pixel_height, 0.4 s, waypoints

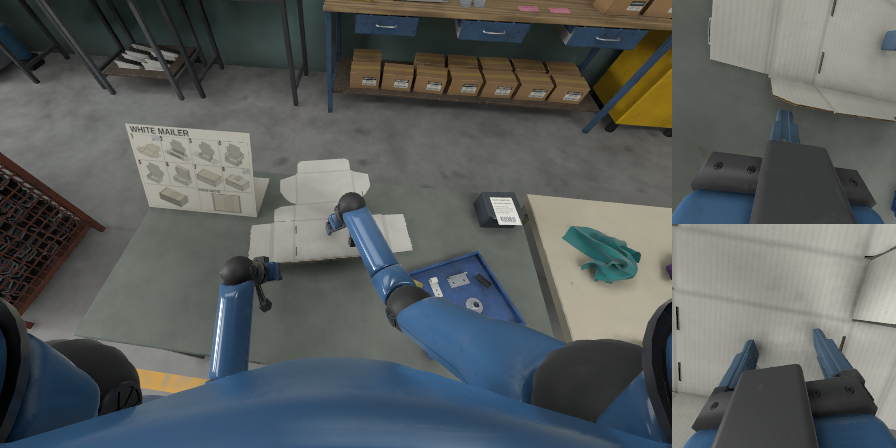R 15 823 505, -13 95 28, 91 0 43, 80. L -187 795 312, 17 93 33, 97 -21 9, 0. Base. Head 0 58. Camera 841, 0 85 53, 100 0 0

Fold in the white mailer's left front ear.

R339229002499500500500 L275273043500500500500 B500500500
